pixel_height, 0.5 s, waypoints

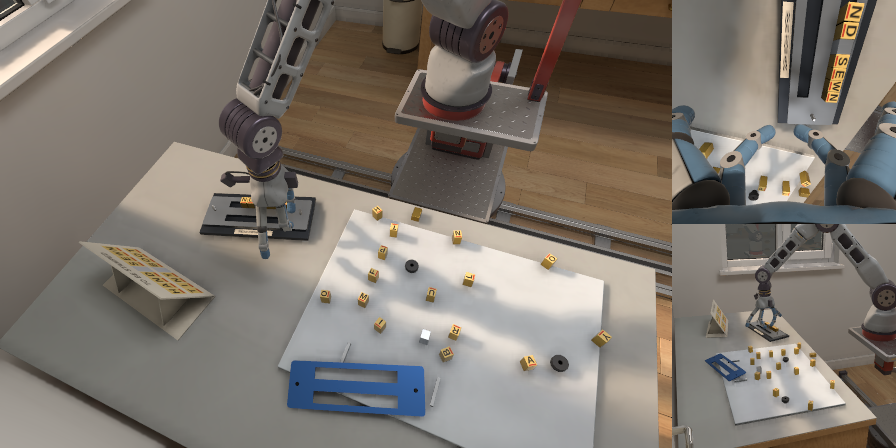R -173 673 502, 0 100 4, 4 -4 100, 126, tips 18 -98 131, 18 104 128, -18 19 147, -18 -19 147. Camera 758, -7 82 57, 100 8 0

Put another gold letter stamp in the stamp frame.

R355257085498489500500i500500501m500499501r500500500
